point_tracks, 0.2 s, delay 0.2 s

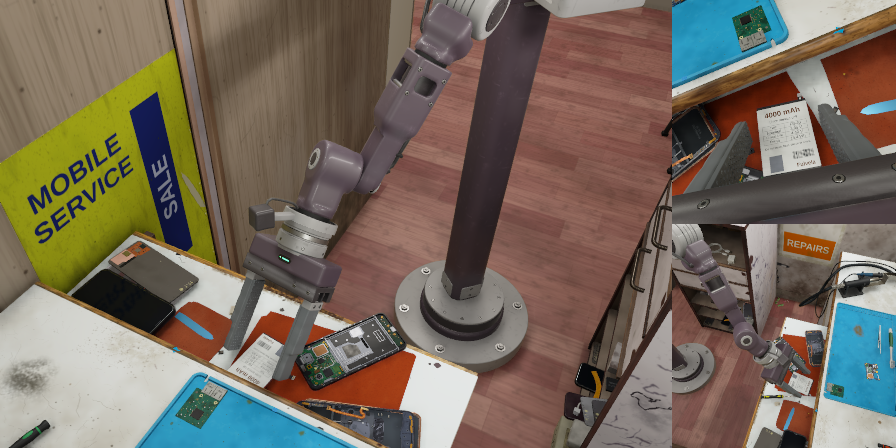R -98 165 759, -36 93 8, -81 -36 46, 71. Camera 663, 0 -73 -68
0: (291.3, 266.0, 0.749)
1: (285.0, 370.4, 0.738)
2: (231.0, 337.6, 0.780)

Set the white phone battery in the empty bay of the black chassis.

0: (291.2, 266.1, 0.749)
1: (278.6, 366.7, 0.742)
2: (236.6, 341.2, 0.775)
